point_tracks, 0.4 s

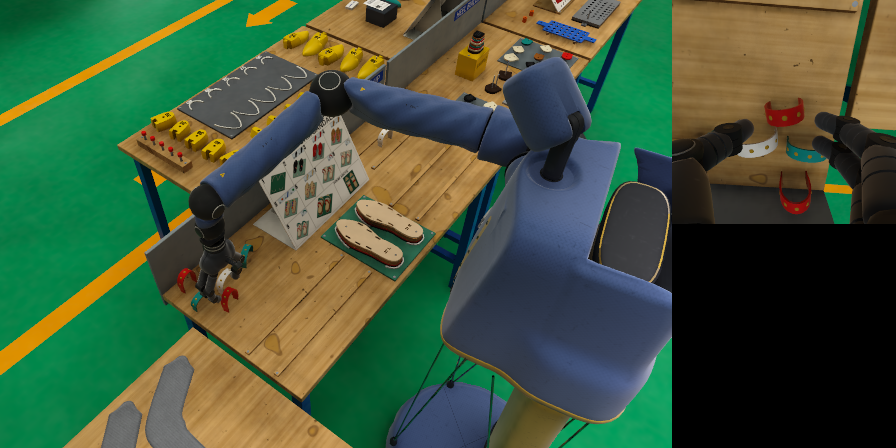R -326 177 1700, 0 66 75, -60 60 -53, 69, tips 0 -46 176, 15 45 178, -15 45 178. Base. Camera 1484, 0 -67 -74
0: (217.2, 258.0, 1.610)
1: (234.0, 273.6, 1.723)
2: (212.6, 293.5, 1.676)
3: (0.000, -0.046, 0.176)
4: (0.015, 0.045, 0.178)
5: (-0.015, 0.045, 0.178)
base: (0.000, 0.000, 0.000)

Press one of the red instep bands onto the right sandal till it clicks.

0: (217.9, 259.3, 1.616)
1: (234.3, 274.7, 1.729)
2: (212.9, 294.5, 1.682)
4: (0.015, 0.044, 0.178)
5: (-0.015, 0.046, 0.178)
